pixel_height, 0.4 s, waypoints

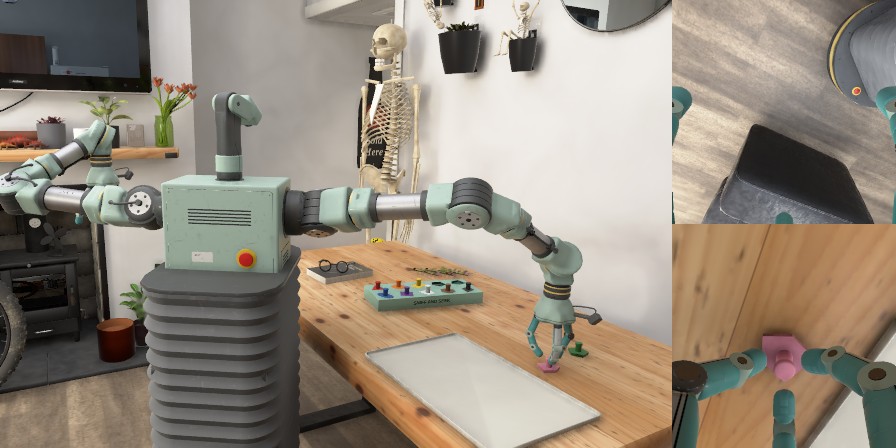R 529 569 1206, 0 100 0, -93 0 -36, 31, tips 0 -24 147, 20 12 146, -21 12 146. L -690 322 1584, 0 100 0, 100 0 -8, 142, tips 0 82 147, 71 -41 147, -71 -41 147. Base. Camera 609, 0 21 98, 100 -2 0

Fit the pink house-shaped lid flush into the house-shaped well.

R548359026500500499501t500500499i500500500m500500500 L104215287500500500500 B500500500
